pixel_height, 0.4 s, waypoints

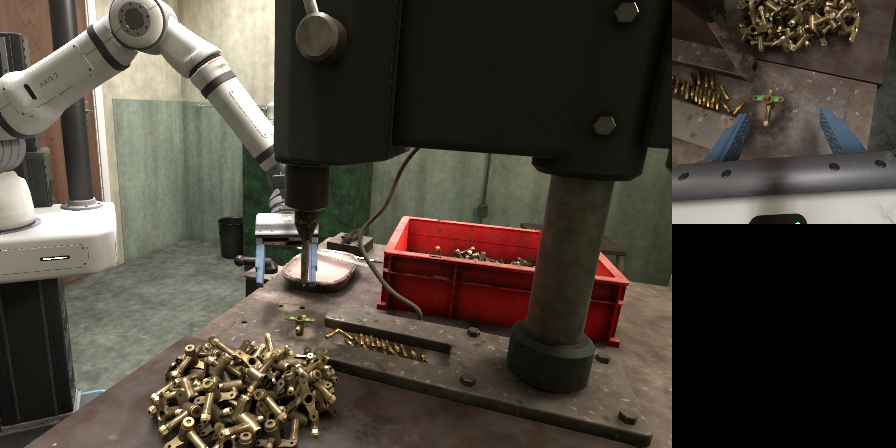R -71 292 721, 7 69 -72, -100 5 -4, 77. Camera 364, 1 26 97, 100 -5 0

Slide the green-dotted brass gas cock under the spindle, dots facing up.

R266255101519484502499
